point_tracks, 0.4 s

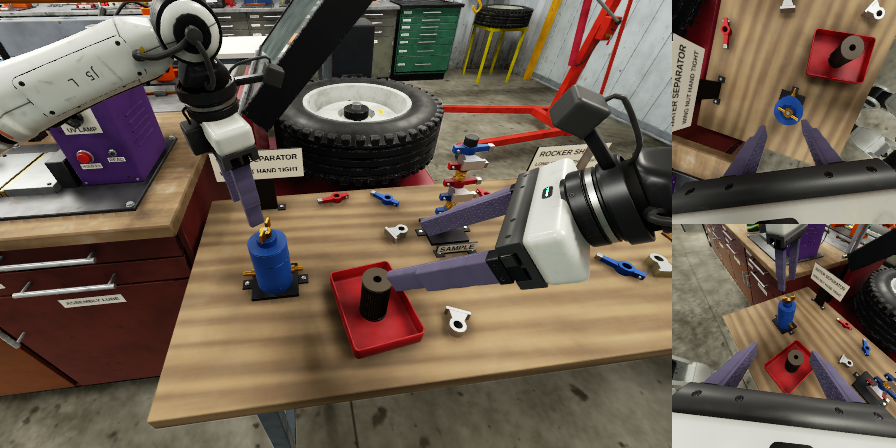R 102 33 375, -61 27 75, 53 -56 63, 97. L -151 -31 507, 3 69 73, 56 59 -58, 64. Base. Head 15 41. Camera 526, 0 -75 -66
0: (520.3, 223.6, 0.285)
1: (398.2, 281.5, 0.338)
2: (432.6, 222.8, 0.412)
10: (224.1, 141.2, 0.420)
11: (255.6, 218.8, 0.483)
12: (236.0, 191.1, 0.532)
base: (0.000, 0.000, 0.000)
head: (0.267, 0.722)

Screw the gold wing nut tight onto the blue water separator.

0: (519.9, 223.5, 0.285)
1: (397.8, 281.5, 0.338)
2: (432.4, 222.8, 0.412)
10: (169.0, 147.3, 0.384)
11: (221.6, 217.1, 0.470)
12: (201.3, 182.8, 0.507)
head: (0.265, 0.721)
